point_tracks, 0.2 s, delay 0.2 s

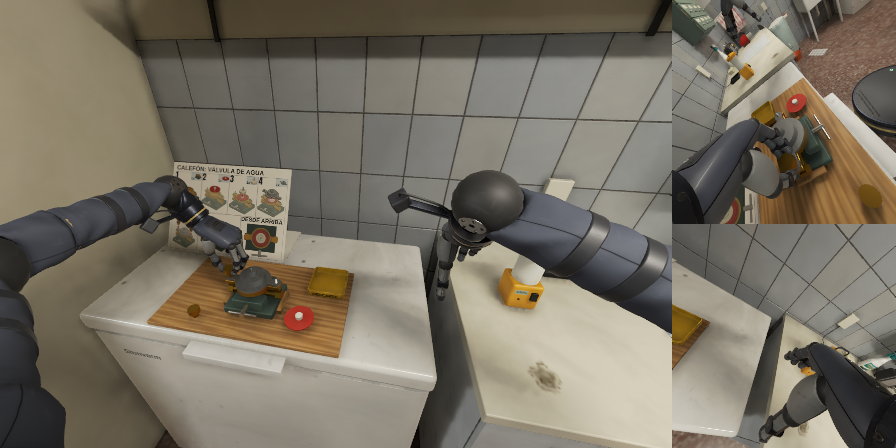R 201 89 497, 0 86 52, 40 -47 78, 96, tips 15 -12 123, 21 106 124, 4 106 125, -13 107 122, -28 104 102. L -270 111 670, -1 86 51, -99 -7 11, 20, tips 14 -28 124, 24 -64 125, 6 -63 125, -10 -40 63, -21 -39 57. Base. Camera 555, 0 -86 -52
0: (458.5, 214.6, 0.435)
1: (440.2, 291.8, 0.451)
2: (445.5, 253.3, 0.542)
3: (0.015, -0.012, 0.123)
4: (0.021, 0.106, 0.124)
5: (0.004, 0.106, 0.125)
6: (-0.013, 0.107, 0.122)
7: (-0.028, 0.104, 0.102)
10: (217.3, 226.4, 0.608)
11: (220.2, 266.4, 0.672)
12: (235.4, 267.8, 0.667)
13: (0.014, -0.028, 0.124)
14: (0.024, -0.064, 0.125)
15: (0.006, -0.063, 0.125)
16: (-0.010, -0.040, 0.063)
17: (-0.021, -0.039, 0.057)
base: (0.000, 0.000, 0.000)

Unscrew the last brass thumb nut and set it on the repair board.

0: (458.4, 214.4, 0.434)
1: (440.1, 291.6, 0.451)
2: (445.5, 253.1, 0.542)
10: (216.6, 226.7, 0.607)
11: (222.6, 269.2, 0.663)
12: (232.5, 265.1, 0.676)
13: (0.017, -0.045, 0.119)
14: (0.023, -0.054, 0.122)
15: (0.006, -0.053, 0.121)
16: (-0.010, -0.040, 0.059)
17: (-0.021, -0.039, 0.054)
